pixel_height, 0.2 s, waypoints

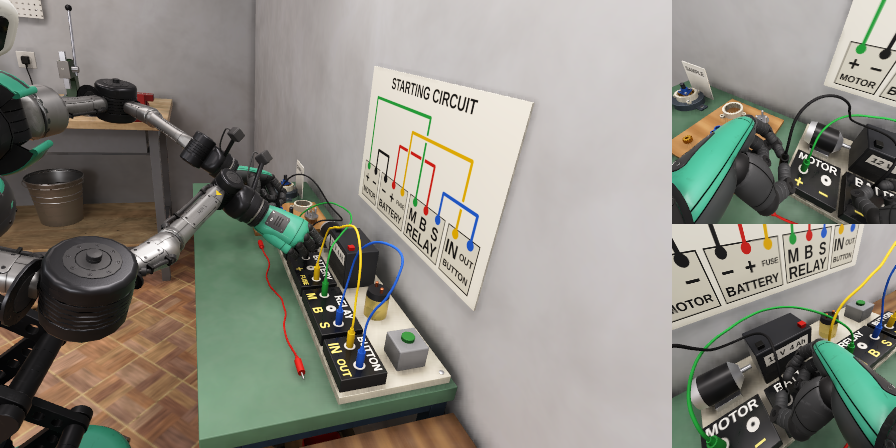R -22 410 787, 36 74 57, 85 0 -53, 5, tips 18 32 107, 19 61 107, 7 43 72, -10 40 62, -22 39 56. L -102 381 892, 59 74 -34, -49 0 -87, 0, tips 17 -37 106, 19 -59 107, 6 -45 63, -10 -43 56, -22 -42 51. Base. Camera 482, 4 41 91, 100 -9 0

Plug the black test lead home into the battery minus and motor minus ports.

R299240095500499500505t499497500i500504500m499501502r500501503l500500502 L278210102500496500499t501493497i501505498m500500500r500500500l500500500 B500500500
